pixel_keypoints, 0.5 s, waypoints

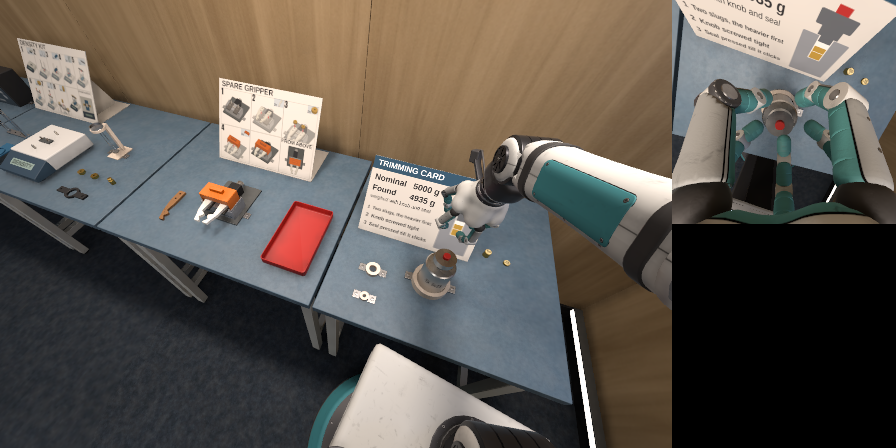R 286 -8 625, 4 32 95, 56 77 -29, 49, tips 0 -33 146, 31 -10 147, 19 26 147, -19 26 146, -31 -10 146. Base. Camera 750, 0 -60 -80

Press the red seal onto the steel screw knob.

R649455480611452488636498495t500490500i510497500m506509500r494509500l490497500 B500500500
